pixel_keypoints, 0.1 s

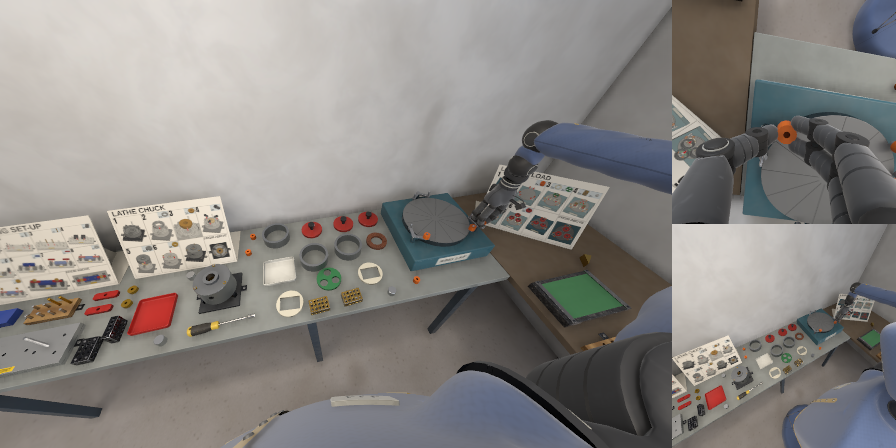R 612 -13 925, 0 69 73, -95 23 -21, 13, tips 0 -18 176, 15 18 179, -15 17 177. Base. Head -12 46. Camera 851, -1 -69 -72

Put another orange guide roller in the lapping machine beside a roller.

R657447534644479529641481532t500514495i500486495m500491497 E501500
